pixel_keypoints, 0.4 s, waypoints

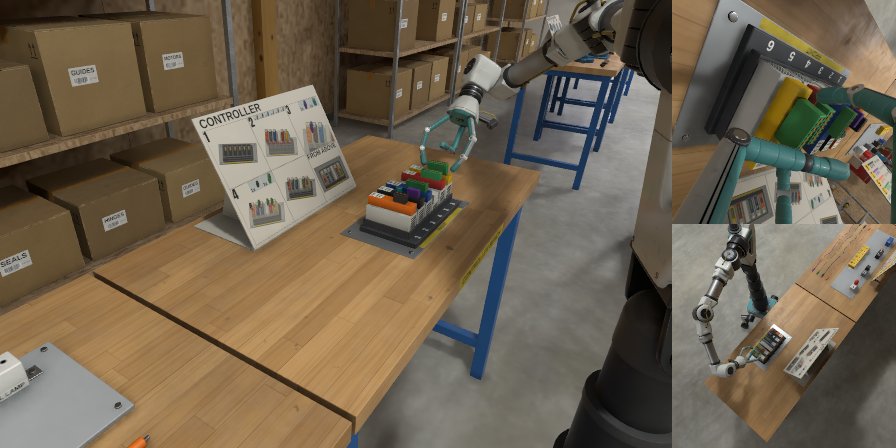R 269 -142 1200, -40 90 -18, -40 -35 -85, 80, tips 0 53 154, 37 20 199, -38 21 199. Base. Camera 1398, 2 -88 -48

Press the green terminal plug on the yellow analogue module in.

R620353497607424495600400500t500500500i499501500m501500501 B500500500
